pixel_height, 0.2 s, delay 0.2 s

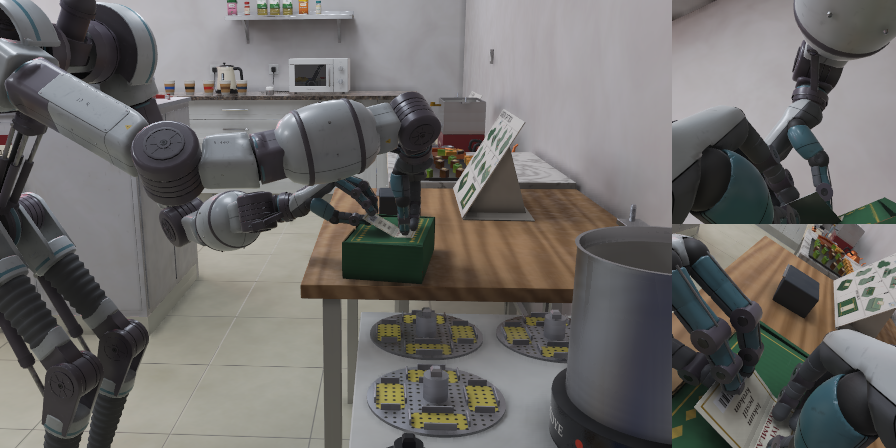R 142 345 1355, 0 100 -1, 20 1 98, 16, tips 21 39 153, 30 75 154, 6 75 154. L 63 326 1375, 88 42 -23, -43 90 -1, 2, tips 22 -45 153, 30 -66 154, 6 -68 154. Base. Camera 492, 0 25 97, 100 1 0

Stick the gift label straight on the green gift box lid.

R405229133500500500501t500500500i501501500m500501501 L365211167500500500520t500510500i500489500m500491500 B500500500
